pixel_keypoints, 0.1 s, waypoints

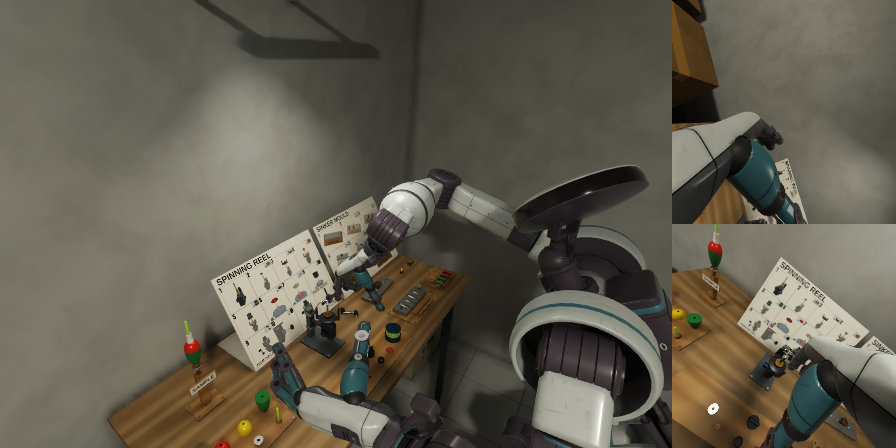R 63 219 991, 19 92 35, -81 -6 58, 84, tips 21 -13 152, 22 130 153, 8 54 93. L -22 194 566, -14 -51 85, 96 -28 -1, 119, tips 21 14 152, 30 -130 154, 6 -130 154. Base. Camera 817, -3 -91 -41

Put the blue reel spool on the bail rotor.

R515559502536618505508609499t500503501i500495501m500500500 L495784500526659500445693499t500500500i500500500m500500500 B500500500
